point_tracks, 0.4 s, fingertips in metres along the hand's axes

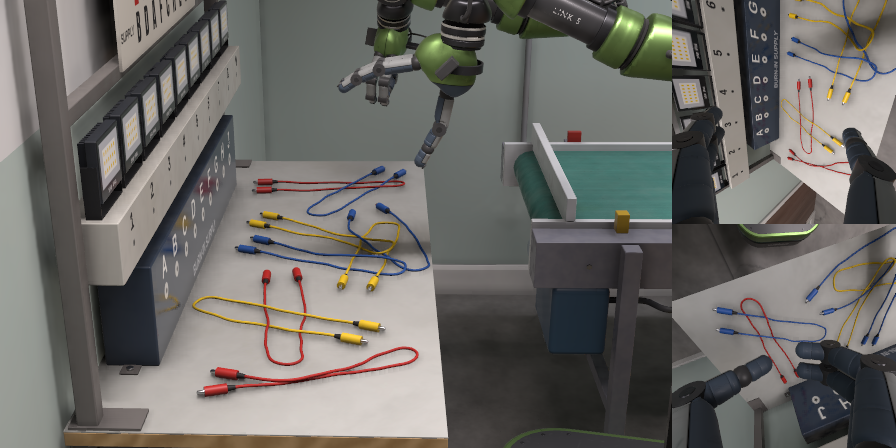R 81 -217 1846, -16 96 21, -25 16 -95, 22, tips 0 -20 129, 12 19 130, -12 19 130. L 70 -144 1408, -69 62 36, 70 69 16, 126, tips 0 75 145, 12 -74 147, -12 -74 147. Base. Camera 645, -2 -93 -37
0: (391.0, 37.4, 1.821)
1: (381.8, 103.1, 1.866)
2: (376.9, 104.3, 1.825)
3 thumb: (0.000, -0.020, 0.129)
4 index: (0.012, 0.019, 0.130)
5 middle: (-0.012, 0.019, 0.130)
10: (449.1, 60.1, 1.365)
11: (421.9, 156.1, 1.420)
12: (348.5, 81.3, 1.397)
13 thumb: (0.000, 0.075, 0.145)
14 index: (0.012, -0.074, 0.147)
15 middle: (-0.012, -0.074, 0.147)
base: (0.000, 0.000, 0.000)

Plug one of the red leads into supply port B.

0: (391.0, 37.4, 1.822)
1: (381.9, 103.1, 1.867)
2: (377.0, 104.2, 1.826)
4 index: (0.012, 0.020, 0.131)
10: (449.2, 59.8, 1.366)
11: (422.0, 155.8, 1.421)
12: (348.7, 81.1, 1.398)
base: (0.001, 0.038, 0.017)
